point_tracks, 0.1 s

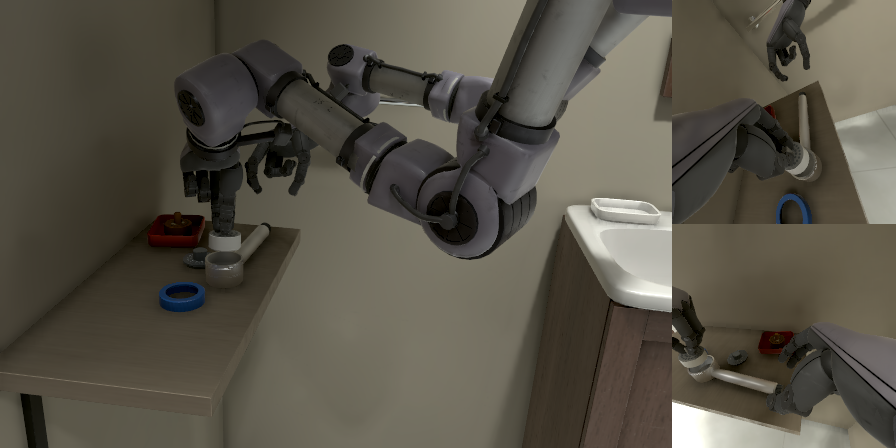R -101 -64 1090, -17 94 -29, -98 -11 19, 48, tips 15 15 124, 23 78 125, 5 78 125, -11 40 66, -27 38 60. L -154 -1 908, -5 94 35, 21 35 -91, 0, tips 15 -39 123, 21 -57 126, 5 -48 123, -12 -43 56, -28 -40 51. Base. Camera 415, 4 -93 -35
0: (287.6, 119.8, 1.124)
1: (293.8, 186.7, 1.084)
2: (254.8, 182.4, 1.096)
3: (0.015, 0.015, 0.124)
4: (0.023, 0.078, 0.125)
5: (0.005, 0.078, 0.125)
6: (-0.011, 0.040, 0.066)
7: (-0.027, 0.038, 0.060)
10: (222.8, 137.6, 0.866)
11: (224.4, 225.1, 0.899)
12: (223.6, 220.1, 0.917)
13: (0.015, -0.039, 0.123)
14: (0.021, -0.057, 0.126)
15: (0.005, -0.048, 0.123)
16: (-0.012, -0.043, 0.056)
17: (-0.028, -0.040, 0.051)
base: (0.000, 0.000, 0.000)

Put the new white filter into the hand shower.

0: (287.6, 120.0, 1.125)
1: (293.8, 186.8, 1.084)
2: (254.6, 182.6, 1.096)
3: (0.015, 0.015, 0.125)
4: (0.023, 0.079, 0.125)
6: (-0.012, 0.040, 0.065)
10: (221.6, 143.0, 0.869)
11: (223.2, 230.0, 0.902)
12: (222.5, 224.9, 0.920)
13: (0.019, -0.068, 0.109)
14: (0.019, -0.034, 0.115)
15: (0.005, -0.040, 0.119)
16: (-0.012, -0.043, 0.055)
17: (-0.027, -0.040, 0.051)
